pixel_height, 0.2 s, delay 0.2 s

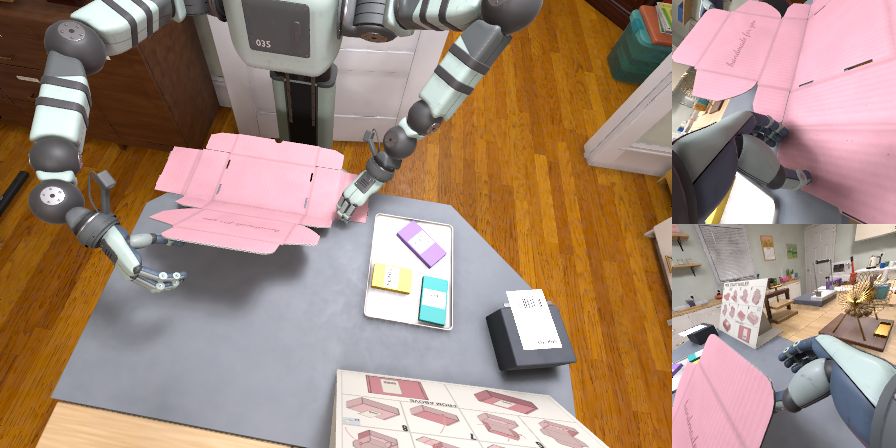R -246 593 240, 81 55 19, 23 1 -97, 50, tips 12 8 104, 18 70 106, 3 71 105, -10 71 102. L 78 751 452, -1 100 0, 76 1 64, 55, tips 13 -5 104, 18 -74 105, 3 -73 105, -10 -75 102. Base. Camera 765, 4 88 47, 100 -5 0

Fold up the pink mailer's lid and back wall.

R185206229500500500501t501500500i500499500m500500501r500500500 L353206004502500499505t500503500i500500500m501495500r500500500 B500500500
